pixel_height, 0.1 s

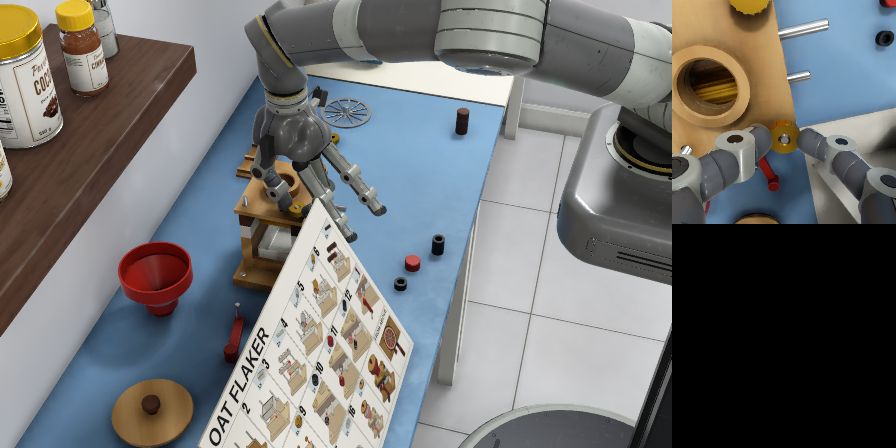R -66 928 1069, 4 100 -6, 85 -6 -52, 18, tips 0 -22 175, 30 127 155, 0 20 178, -30 111 168. Base. Camera 1098, 0 67 74, 100 1 0

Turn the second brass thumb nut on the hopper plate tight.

R295200171500499500485t500517493i500500500m500472488r500504497 B500500500
